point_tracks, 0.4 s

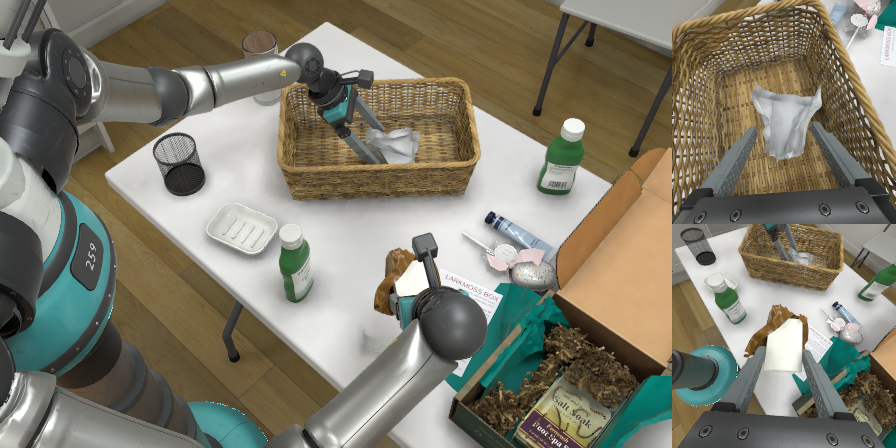R 113 102 925, -4 -2 100, 99 -12 3, 53. L 76 -155 1304, 58 54 61, -14 80 -58, 80. Camera 1029, -4 -59 -80
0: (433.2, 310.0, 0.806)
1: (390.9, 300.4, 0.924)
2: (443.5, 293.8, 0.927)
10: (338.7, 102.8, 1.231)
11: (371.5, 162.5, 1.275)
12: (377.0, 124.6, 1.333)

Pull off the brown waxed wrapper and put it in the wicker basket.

0: (433.2, 310.1, 0.805)
1: (394.3, 299.9, 0.924)
2: (440.1, 294.1, 0.926)
10: (337.4, 98.6, 1.223)
11: (370.5, 158.8, 1.267)
12: (376.0, 120.8, 1.325)
